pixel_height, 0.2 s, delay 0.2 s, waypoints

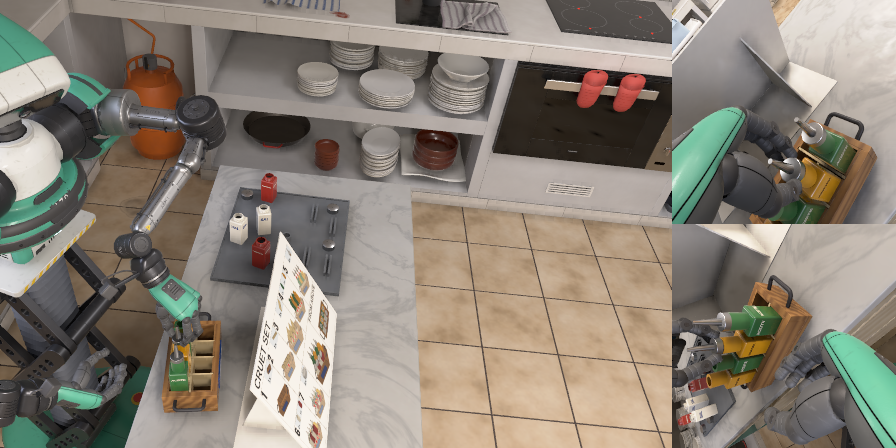R -362 1093 782, 30 7 95, 63 74 -26, 30, tips 15 24 125, 21 70 125, 4 69 125, -12 70 122, -28 72 109. L -236 1074 844, -1 100 -2, -91 0 41, 18, tips 15 -29 124, 24 -63 126, 6 -60 125, -10 -43 56, -22 -42 51. Base. Camera 1232, 6 66 75, 100 -9 0

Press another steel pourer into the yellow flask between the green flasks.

R111361139499499501501t500500500m500500500r500500500l500499500 L179338145500500501486t503478492i498513496m499509496r500500500l501501501 B500500500
